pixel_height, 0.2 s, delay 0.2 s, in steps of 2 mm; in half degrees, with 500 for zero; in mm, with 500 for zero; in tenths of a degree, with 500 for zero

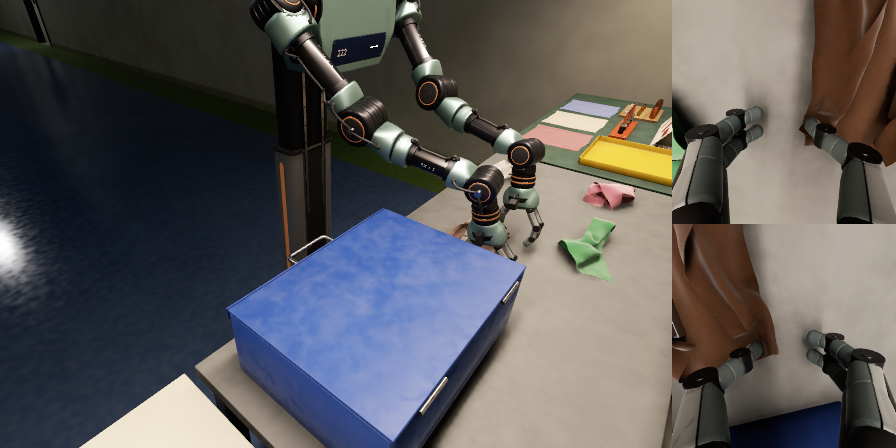R 377 615 758, 23 97 -5, 73 -21 -65, 49, tips 0 -33 145, 12 33 147, -12 33 146. L 502 615 907, 5 98 -19, -75 17 65, 46, tips 0 32 146, 12 -31 147, -12 -31 146. Base. Camera 1458, 0 54 84, 100 0 0

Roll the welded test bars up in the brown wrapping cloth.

R491271422497501499501t500500501i500500500m500500500 L517237421500500498499t500499500i500500500m500500500 B500500500
